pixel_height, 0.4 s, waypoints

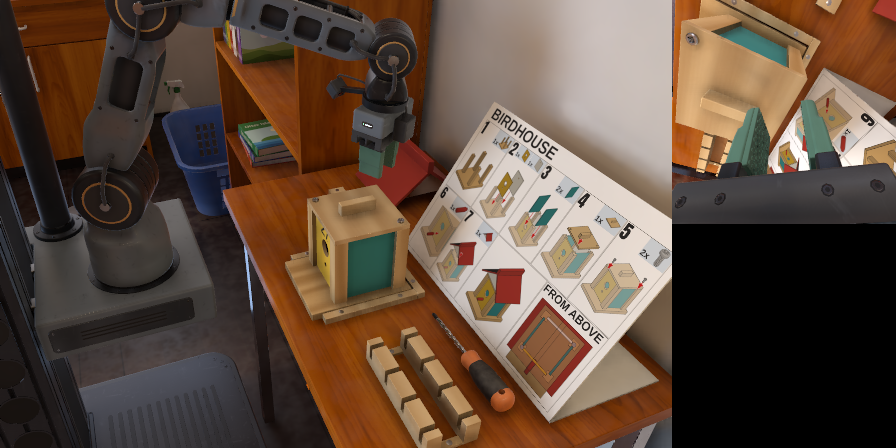R 69 476 846, -6 100 3, 55 1 84, 32. Base. Camera 678, 0 58 82, 100 0 0

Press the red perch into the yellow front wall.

R367150207501421504500 B500500500
